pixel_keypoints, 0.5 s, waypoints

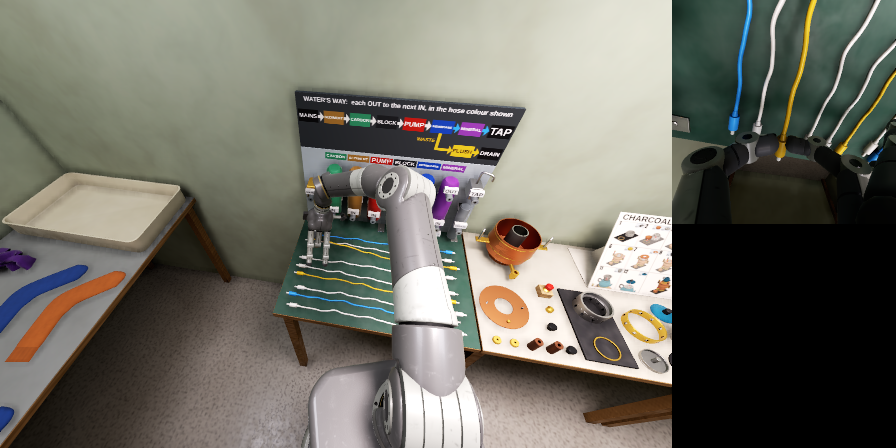R -84 70 1116, -18 72 67, 9 69 -72, 7, tips 0 -18 158, 30 126 155, 0 12 160, -30 124 157. Base. Head -8 48. Camera 1711, 0 -67 -74

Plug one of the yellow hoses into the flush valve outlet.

R469451303467489320465492327t500511494i500500500m500485492r500503497 B500500500
